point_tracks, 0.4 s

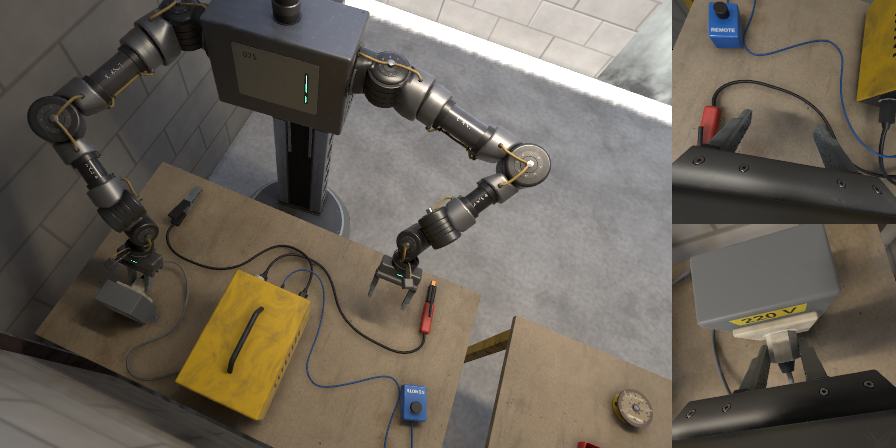R -557 168 1171, -26 77 58, -92 -38 9, 38. L 143 207 1143, -27 80 53, -93 -36 8, 86. Base. Camera 1238, 9 -43 -90
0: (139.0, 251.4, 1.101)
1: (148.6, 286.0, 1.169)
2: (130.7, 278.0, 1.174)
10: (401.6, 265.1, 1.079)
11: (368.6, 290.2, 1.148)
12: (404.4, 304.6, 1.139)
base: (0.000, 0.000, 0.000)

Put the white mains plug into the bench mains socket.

0: (139.5, 251.0, 1.102)
1: (152.0, 287.3, 1.168)
2: (127.9, 276.5, 1.175)
10: (401.8, 265.0, 1.079)
11: (368.8, 290.1, 1.148)
12: (404.5, 304.5, 1.139)
